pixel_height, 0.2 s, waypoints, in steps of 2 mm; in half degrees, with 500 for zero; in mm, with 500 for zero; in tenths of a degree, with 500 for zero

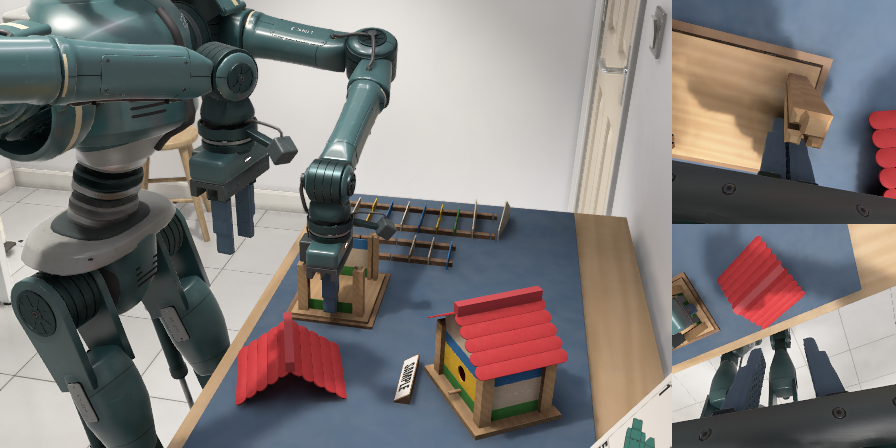R -130 433 856, 0 100 0, -39 0 -92, 40. L -13 639 1025, 0 100 1, -24 1 -97, 1. Base. Camera 1513, 0 44 90, 100 1 0

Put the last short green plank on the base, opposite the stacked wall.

R235234540 L330302437499501500514 B500500500
